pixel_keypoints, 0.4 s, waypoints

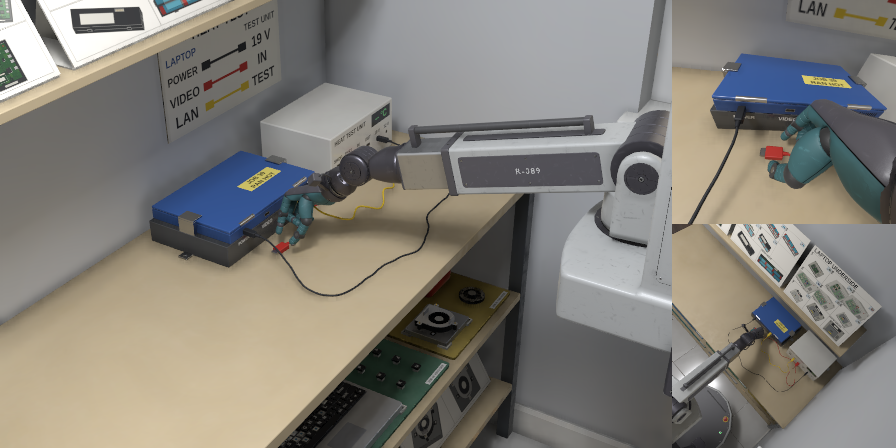R -102 19 2009, -38 90 21, -58 -41 70, 19, tips 15 21 122, 15 73 123, 6 37 87, -9 31 78, -18 32 70. Base. Camera 1074, -2 -86 -51

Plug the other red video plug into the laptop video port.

R467446507456532506442520506t500500500i500500500m500500500r500500499l500501501 B500500500
